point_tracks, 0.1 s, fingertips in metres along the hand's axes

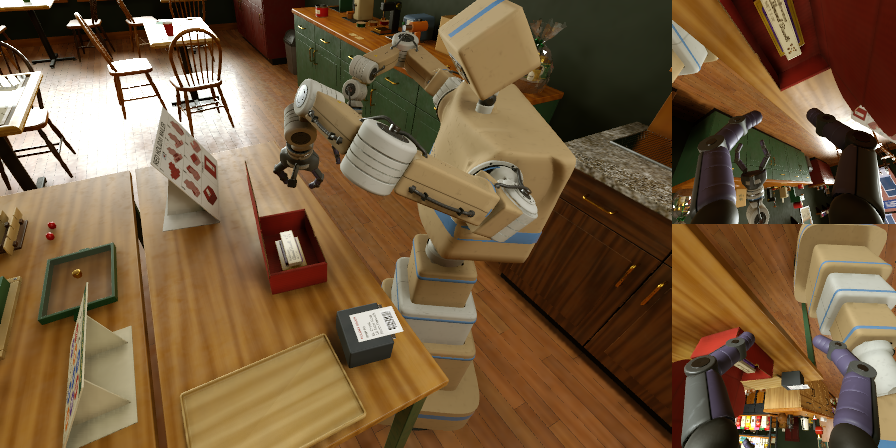R 50 -223 1241, -6 96 28, 100 8 -5, 66, tips 0 -42 146, 0 41 146. L -97 -110 923, -11 39 92, -98 -17 -4, 51, tips 0 34 146, 0 -33 147. Base. Camera 825, 2 -75 -66
0: (351.6, 125.2, 1.208)
1: (337.0, 159.4, 1.243)
2: (361.3, 161.0, 1.239)
3 thumb: (0.000, -0.042, 0.146)
4 index: (0.000, 0.041, 0.146)
10: (298.7, 155.8, 0.813)
11: (285.0, 179.0, 0.921)
12: (311.4, 183.7, 0.924)
13 thumb: (0.000, 0.034, 0.146)
14 index: (0.000, -0.033, 0.147)
base: (0.000, 0.000, 0.000)

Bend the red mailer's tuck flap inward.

0: (351.5, 125.1, 1.209)
1: (336.9, 159.3, 1.244)
2: (361.2, 160.9, 1.240)
3 thumb: (0.000, -0.041, 0.146)
10: (298.6, 155.5, 0.814)
11: (285.0, 178.7, 0.922)
12: (311.4, 183.5, 0.925)
base: (0.013, -0.036, 0.113)
